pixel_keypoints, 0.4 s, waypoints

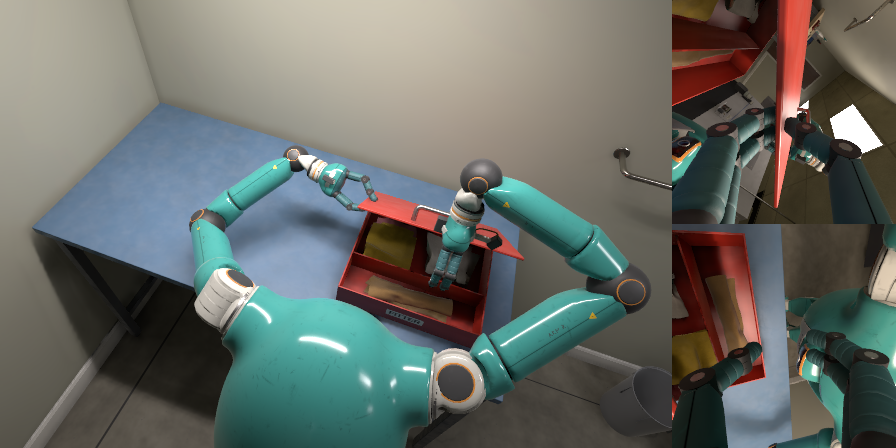R 222 105 887, -17 80 58, -30 52 -80, 46, tips 0 -32 146, 12 31 147, -12 31 147. L 90 -61 1083, 85 49 -20, 44 -86 -25, 1, tips 0 8 144, 12 -10 147, -12 -11 147. Base. Camera 1053, 7 -60 -79

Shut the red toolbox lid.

R622504501604556504601587498t500500500i500500500m500500500 L493445505531478512529484512t500491496i500510496m500512494 B500500500
